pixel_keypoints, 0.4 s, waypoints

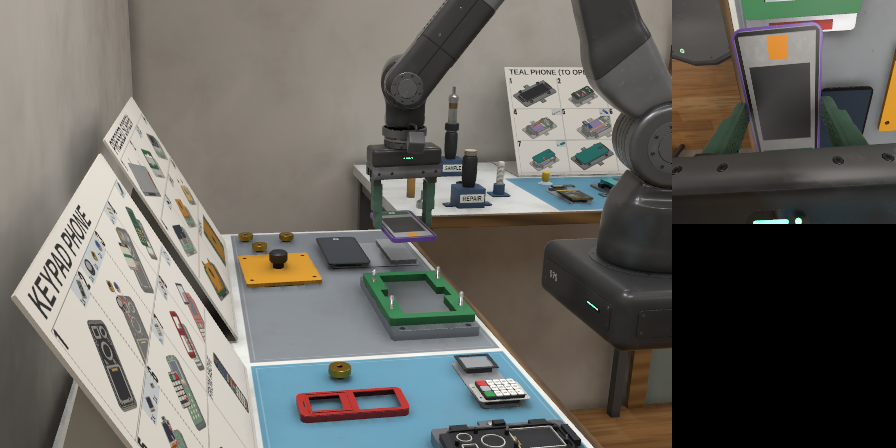R 107 -8 1270, 0 95 30, -98 6 -19, 71. Base. Camera 424, 2 -96 -27

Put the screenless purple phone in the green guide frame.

R579414378606531382551538384 B500500500
